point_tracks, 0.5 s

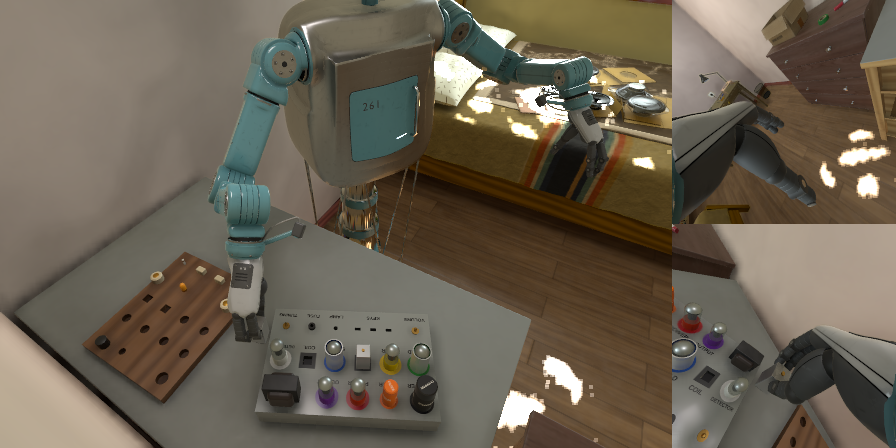R -144 181 699, 2 72 70, -14 69 -71, 22, tips 15 29 124, 24 66 125, 6 66 125. L 631 -168 1024, 3 72 70, -47 -61 64, 96, tips 15 12 123, 21 -106 124, 4 -106 125. Base. Camera 816, -3 -72 -70
0: (243.6, 281.9, 0.615)
1: (259.3, 312.3, 0.713)
2: (252.6, 332.4, 0.684)
3: (0.015, 0.029, 0.124)
4: (0.024, 0.066, 0.125)
5: (0.006, 0.066, 0.125)
10: (591.2, 119.4, 0.940)
11: (553.5, 149.6, 1.061)
12: (591.0, 171.4, 0.987)
13: (0.015, 0.012, 0.123)
14: (0.021, -0.106, 0.124)
15: (0.004, -0.106, 0.125)
base: (0.000, 0.000, 0.000)

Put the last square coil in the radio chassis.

0: (297.5, 304.9, 0.664)
1: (304.1, 334.1, 0.756)
2: (302.3, 346.5, 0.737)
3: (0.018, 0.057, 0.113)
4: (0.022, 0.051, 0.120)
5: (0.005, 0.051, 0.119)
10: (591.2, 119.4, 0.940)
11: (553.4, 149.6, 1.061)
12: (591.0, 171.4, 0.987)
